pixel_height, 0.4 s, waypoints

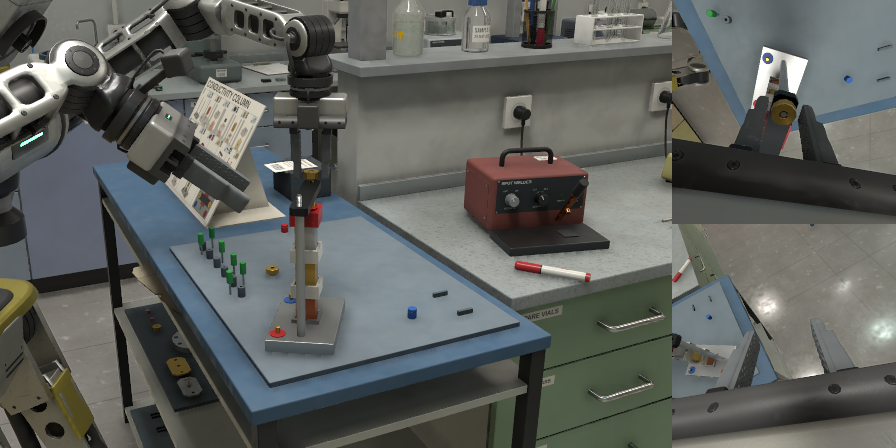R -110 263 826, 78 62 8, 11 0 -99, 55. L -39 345 1188, 0 100 0, 100 0 -7, 33. Base. Camera 607, 0 34 94, 100 0 0

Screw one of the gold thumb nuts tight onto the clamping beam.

R236190343 L310170261500445500500 B500500500
